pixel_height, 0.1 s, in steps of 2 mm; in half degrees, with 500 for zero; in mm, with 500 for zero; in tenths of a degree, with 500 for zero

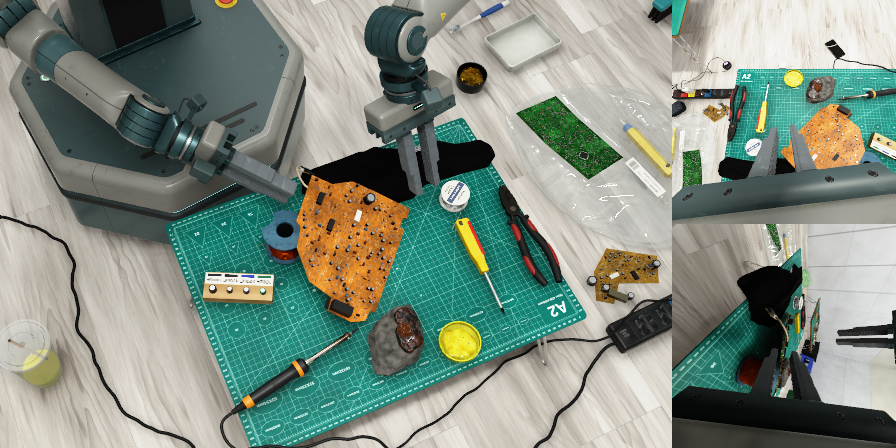R -56 1216 727, 88 39 -26, 37 -92 -12, 24. L 165 1115 688, 23 91 -35, -83 0 -56, 22. Base. Camera 1584, 2 88 48, 100 -2 0

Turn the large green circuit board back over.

R291193182 L423180235 B500500500
